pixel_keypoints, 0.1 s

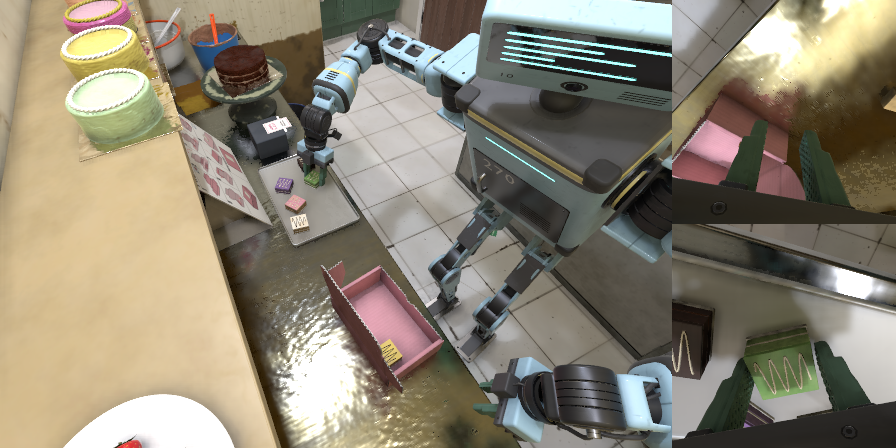R -70 -151 1177, -6 73 68, 80 45 -40, 52. L 266 312 640, -28 43 86, -49 71 -51, 30. Base. Camera 1682, -6 -61 -79

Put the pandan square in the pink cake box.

R479383500470425498485436502 L697757500643778500650738500 B500500500
